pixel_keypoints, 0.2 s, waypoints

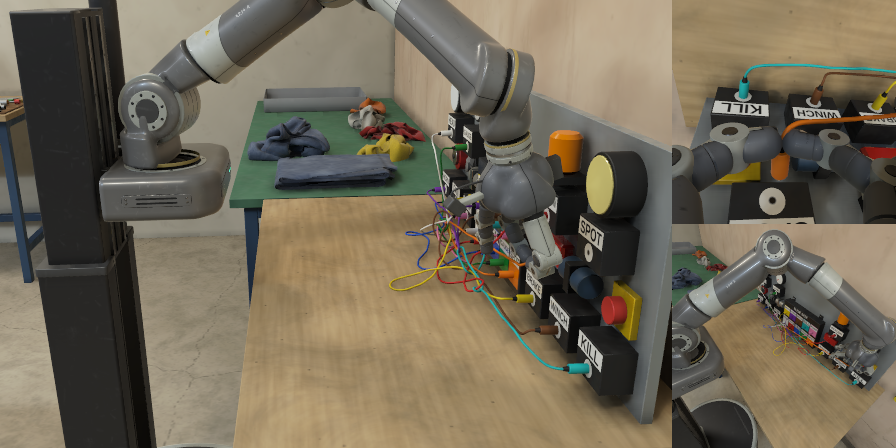R 279 58 983, 29 84 45, -20 -41 89, 0, tips 0 -14 158, 30 95 176, 0 9 160, -30 105 172. Base. Camera 573, -1 -95 -32

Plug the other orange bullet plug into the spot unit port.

R682451500699564500693554500t500509495i500500500m500485491r500503498 B500500501
